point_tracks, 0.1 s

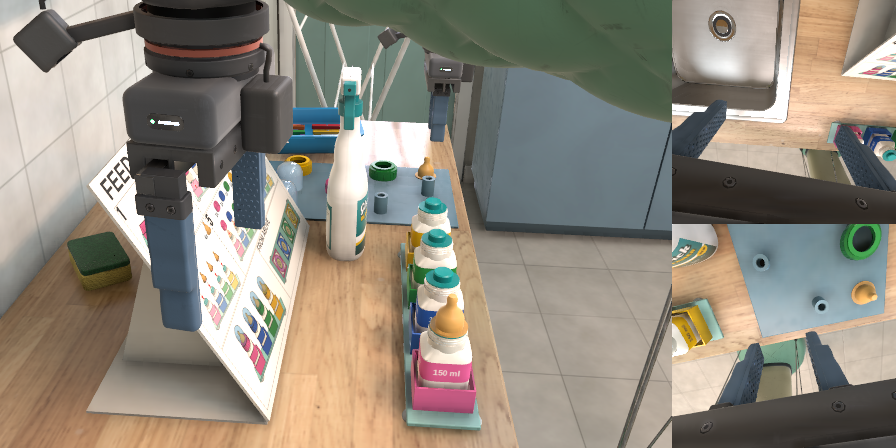R 156 -150 1065, -2 88 47, 6 -47 88, 44. L -73 18 430, -2 88 48, 20 -46 86, 110. Base. Camera 1430, 2 -88 -48
0: (442.9, 49.0, 1.008)
1: (436.8, 133.7, 1.037)
2: (434.1, 119.3, 1.093)
10: (205.1, 63.2, 0.373)
11: (250.3, 206.6, 0.486)
12: (176.8, 312.0, 0.374)
base: (0.000, 0.000, 0.000)

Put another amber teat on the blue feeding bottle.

0: (441.0, 44.3, 1.057)
1: (435.0, 125.2, 1.087)
2: (432.6, 111.8, 1.143)
10: (204.8, 63.1, 0.373)
11: (250.0, 206.5, 0.486)
12: (176.4, 312.1, 0.374)
